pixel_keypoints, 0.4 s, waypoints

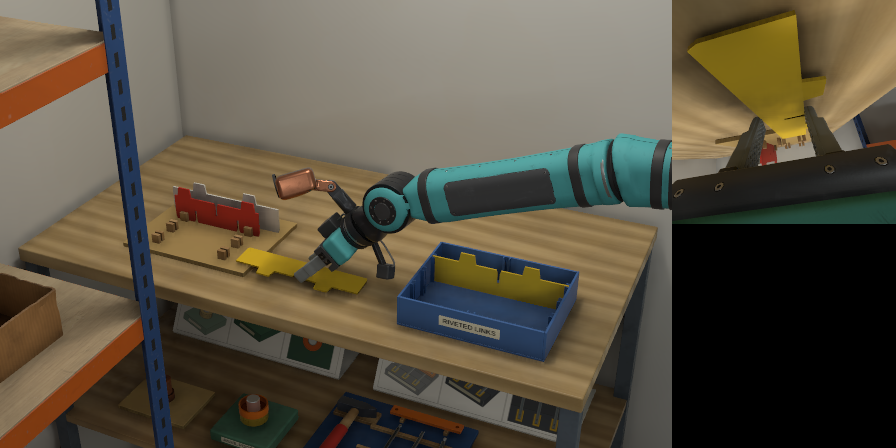R -46 74 1777, -63 49 60, -41 45 -79, 48. Camera 944, -2 -88 -48

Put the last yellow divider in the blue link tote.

R517513500483546504462580497
